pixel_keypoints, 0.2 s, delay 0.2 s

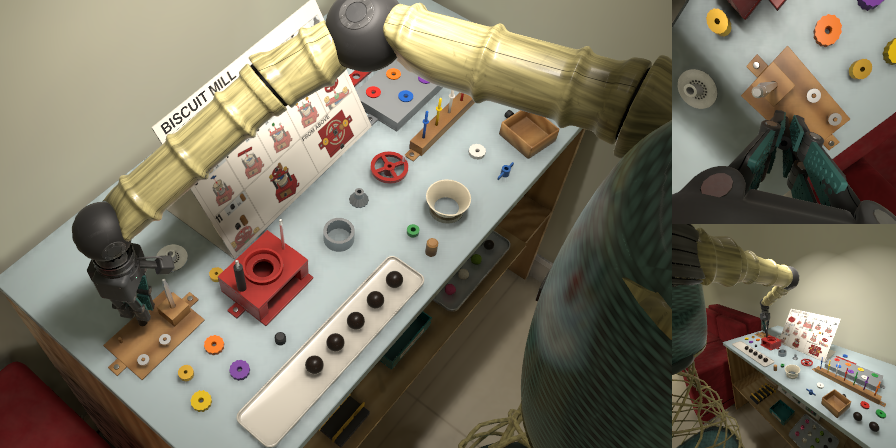R -342 141 1355, 0 56 83, -19 81 -55, 9. Base. Camera 2062, 0 -56 -83

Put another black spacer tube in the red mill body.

R276536458296587460291602463 B500500500
